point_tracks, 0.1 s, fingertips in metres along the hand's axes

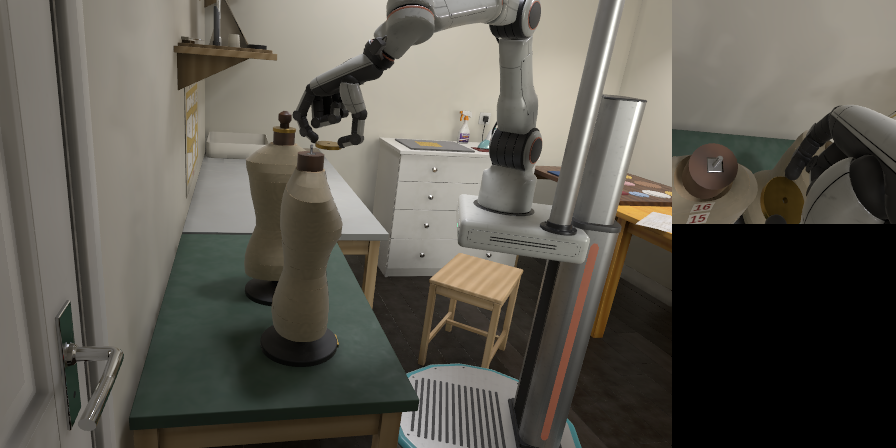R -17 -165 1035, -10 94 34, -90 -23 38, 28, tips 24 33 157, 23 100 159, 9 64 90, -14 61 80, -31 59 73. Base. Camera 608, 8 -94 -32
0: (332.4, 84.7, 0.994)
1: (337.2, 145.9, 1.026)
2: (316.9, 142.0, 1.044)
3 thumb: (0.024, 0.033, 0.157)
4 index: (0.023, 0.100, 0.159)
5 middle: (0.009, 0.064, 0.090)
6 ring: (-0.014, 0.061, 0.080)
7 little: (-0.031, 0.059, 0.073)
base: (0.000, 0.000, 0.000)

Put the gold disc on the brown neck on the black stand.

0: (323.2, 64.9, 0.950)
1: (325.3, 128.9, 0.984)
2: (310.5, 126.5, 0.995)
3 thumb: (0.025, 0.049, 0.152)
4 index: (0.025, 0.085, 0.153)
5 middle: (0.009, 0.063, 0.090)
6 ring: (-0.015, 0.061, 0.080)
7 little: (-0.031, 0.059, 0.074)
